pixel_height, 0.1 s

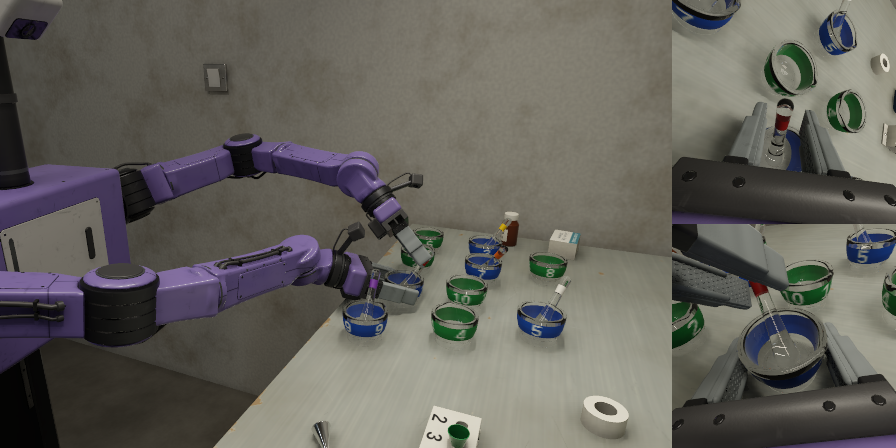R 134 397 845, 94 31 13, 14 0 -99, 74. L 169 346 866, 58 68 -44, -16 -44 -88, 36. Camera 429, 0 31 95, 100 -1 0

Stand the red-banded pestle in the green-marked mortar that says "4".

R403286031500500500495 L421257083500500500464
